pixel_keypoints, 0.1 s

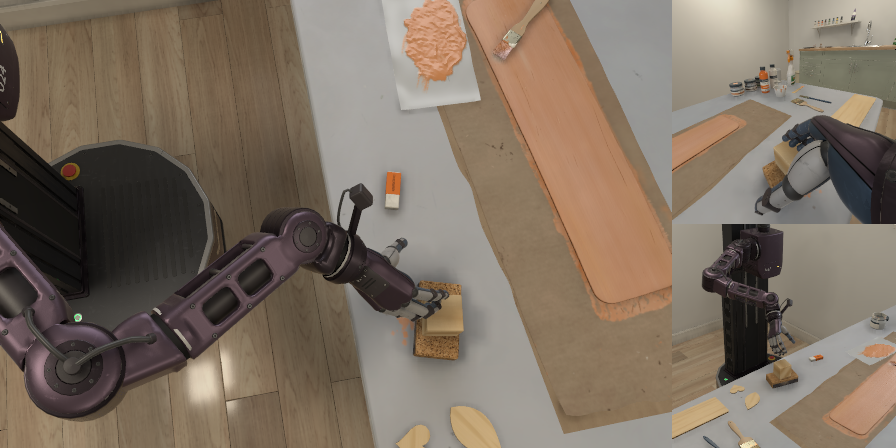R 113 62 802, 58 -12 81, 54 80 -27, 75, tips 12 -5 105, 18 83 106, 3 83 106, -11 84 102, -23 83 88. Camera 1644, 0 -31 -95

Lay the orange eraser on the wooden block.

R537579504553506505600577511t500500500i500500500m500500500r500500500l500500500
